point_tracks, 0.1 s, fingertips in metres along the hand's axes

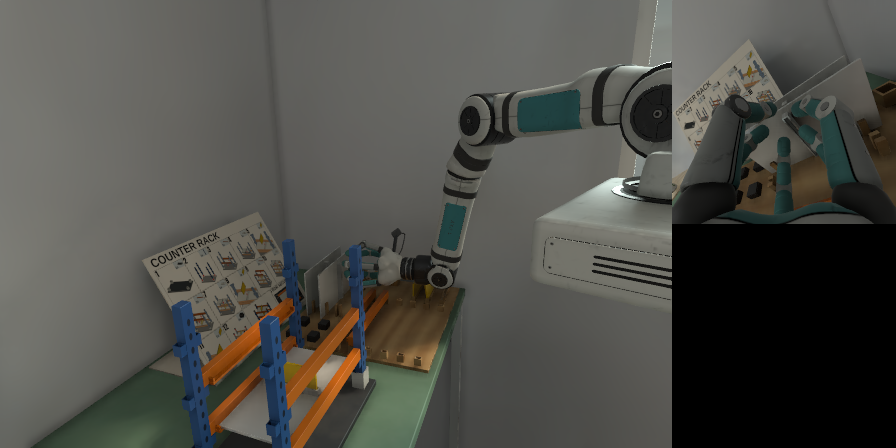R 40 110 1185, -91 -5 41, 7 96 26, 40, tips 0 -28 147, 27 -9 147, 16 22 147, -16 23 147, -27 -9 147. Base. Camera 1368, -5 -96 -26
0: (391.0, 266.4, 1.137)
1: (348.7, 252.4, 1.178)
2: (350.0, 272.6, 1.193)
3 thumb: (0.000, -0.028, 0.147)
4 index: (0.027, -0.009, 0.147)
5 middle: (0.016, 0.022, 0.147)
6 ring: (-0.016, 0.023, 0.147)
7 little: (-0.027, -0.009, 0.147)
base: (0.000, 0.000, 0.000)

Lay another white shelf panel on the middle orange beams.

0: (389.8, 266.8, 1.139)
1: (347.7, 253.0, 1.180)
2: (349.0, 273.1, 1.195)
3 thumb: (0.000, -0.029, 0.146)
4 index: (0.027, -0.008, 0.147)
6 ring: (-0.017, 0.022, 0.147)
7 little: (-0.026, -0.009, 0.147)
